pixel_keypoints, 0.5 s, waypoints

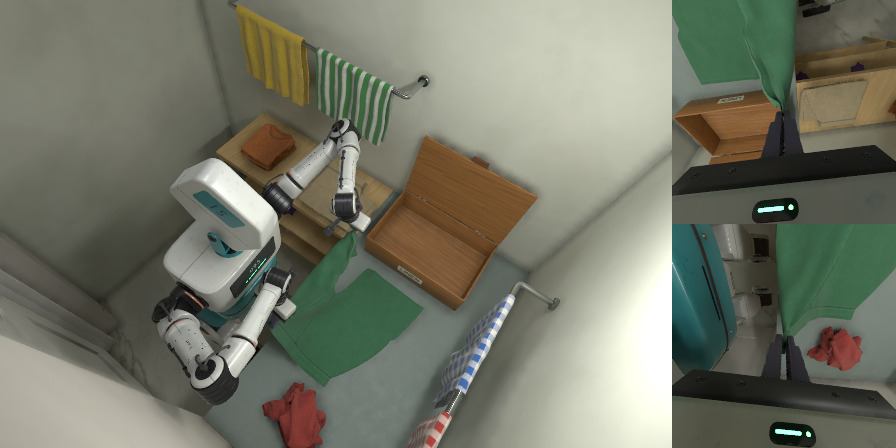R -206 317 1292, -18 63 75, 76 58 -31, 8. L 67 8 1374, 16 25 96, -80 -53 27, 3. Base. Camera 2303, 5 -51 -86

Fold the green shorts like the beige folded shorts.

R439621503435645502439650504 L516490504519502503522505505 B500500500
